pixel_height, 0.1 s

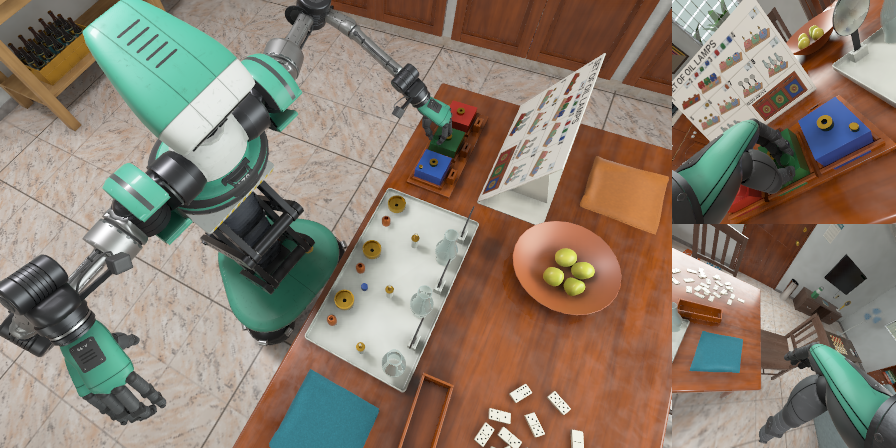R -378 656 97, 0 100 0, 53 0 -85, 96, tips 15 -12 123, 21 106 124, 4 106 125, -13 107 122, -28 104 102. L 207 1018 829, 5 100 -2, -90 6 43, 8, tips 15 -34 124, 24 -61 125, 6 -55 125, -10 -43 56, -22 -41 51. Base. Camera 1092, -9 88 47, 99 10 0

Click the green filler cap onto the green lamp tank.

R144370435t500500500i500500500r500500500 L435137073500500500492t501485495i498508497m500505497r500500500l501501501 B500500500
